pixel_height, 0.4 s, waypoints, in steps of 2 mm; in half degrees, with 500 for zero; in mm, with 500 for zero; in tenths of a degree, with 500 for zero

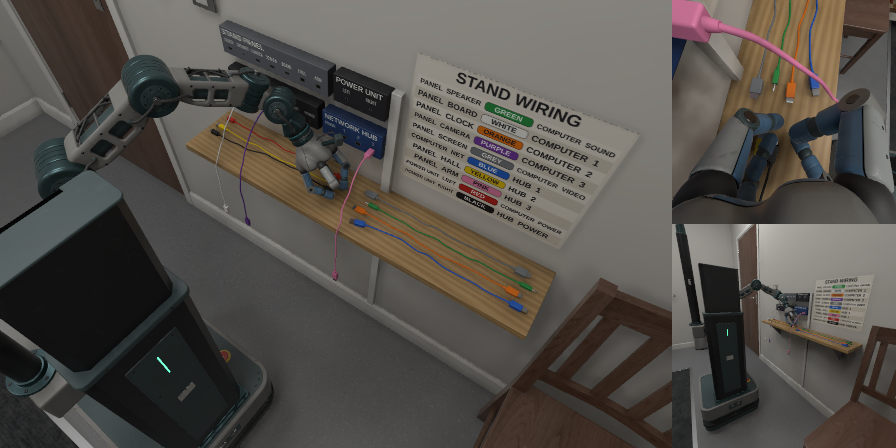R 5 875 786, 52 82 -25, -83 40 -39, 21, tips 0 -14 158, 21 0 124, 0 26 158, -26 0 158. Base. Camera 1693, 0 80 61, 100 0 0

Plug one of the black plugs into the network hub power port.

R337192399501500500501t500500500i500500500m500500501r500500501 B500500500
